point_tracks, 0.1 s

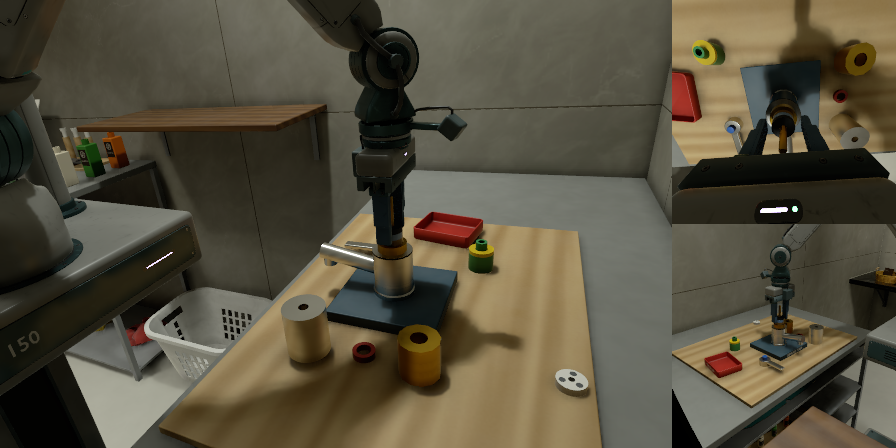R 78 5 609, 10 91 41, -41 41 -81, 48. Base. Camera 392, -10 -91 -40
0: (385.7, 143.0, 0.560)
1: (396.8, 216.8, 0.637)
2: (381.9, 236.6, 0.581)
base: (0.000, 0.000, 0.000)

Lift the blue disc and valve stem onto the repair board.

0: (385.7, 142.3, 0.560)
1: (392.8, 221.7, 0.620)
2: (386.7, 229.8, 0.597)
